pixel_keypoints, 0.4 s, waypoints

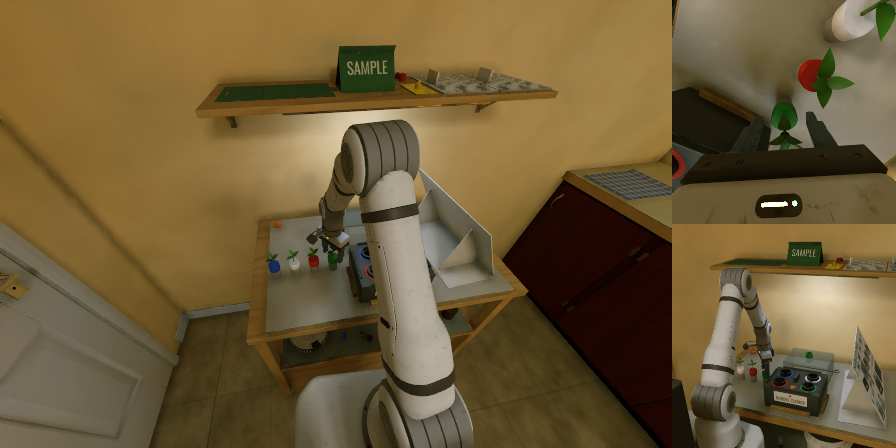R -12 112 851, 0 73 69, -74 -46 49, 62. Base. Camera 750, 0 -74 -68

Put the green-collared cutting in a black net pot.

R496511507503553510489538503 B500500500
